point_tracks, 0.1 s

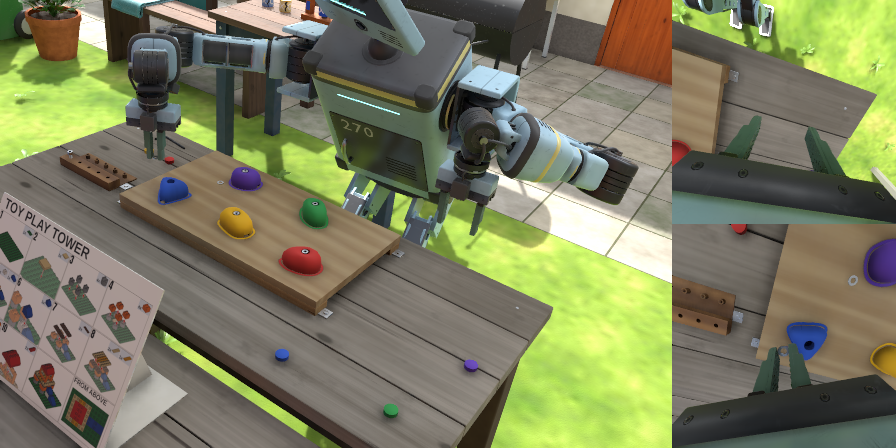R -417 -163 1567, -10 83 54, 99 14 -3, 15. L 250 -3 1394, -9 83 54, 86 35 -39, 62. Base. Camera 1684, 9 -84 -54
0: (152.1, 104.3, 1.502)
1: (147.3, 151.5, 1.568)
2: (162.0, 153.5, 1.567)
10: (468.3, 170.4, 1.329)
11: (475.3, 228.5, 1.378)
12: (438.5, 214.8, 1.410)
base: (0.000, 0.000, 0.000)

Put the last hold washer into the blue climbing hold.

0: (162.3, 109.0, 1.488)
1: (157.7, 156.6, 1.554)
2: (171.4, 158.4, 1.553)
10: (468.3, 170.3, 1.329)
11: (475.2, 228.4, 1.379)
12: (438.5, 214.7, 1.410)
